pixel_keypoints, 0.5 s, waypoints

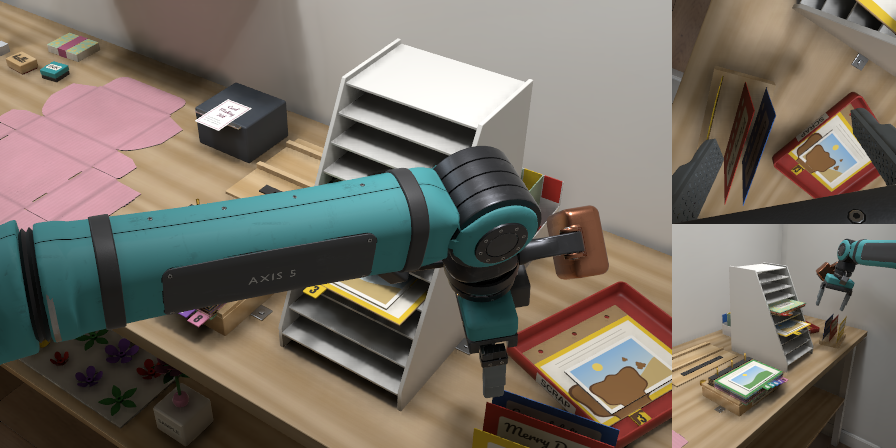R 154 125 951, 13 62 77, -11 -76 64, 100. Base. Camera 884, -2 -78 -62

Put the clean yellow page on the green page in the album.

R458483518467639541506496510 B500500500
